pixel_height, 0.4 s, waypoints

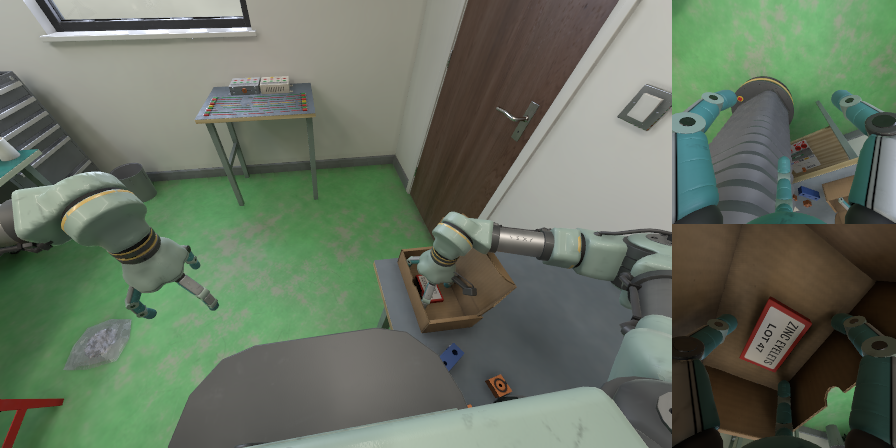R 255 626 322, 0 100 0, -99 0 -11, 116, tips 0 -66 147, 58 33 147, -57 33 146. L -302 452 218, 0 100 0, -13 0 99, 116, tips 0 66 147, 57 -33 146, -57 -33 146. Base. Head -8 48. Camera 651, 0 74 67, 100 0 0

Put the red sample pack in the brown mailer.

R424271110500500500501t500500500i500500500m501499500 L185292199500500500499t500499500i500500500m500500500 B500500500
